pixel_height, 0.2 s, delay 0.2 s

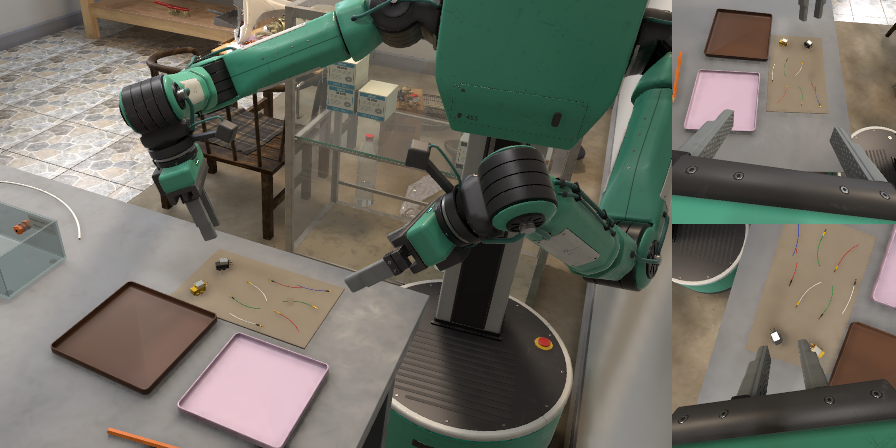R -175 551 800, 34 94 -8, 7 -11 -99, 32. L 76 468 621, -63 71 32, 50 6 86, 110. Camera 643, 3 56 83, 100 -5 0

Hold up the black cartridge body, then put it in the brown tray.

R210246057509475509500 L378257174
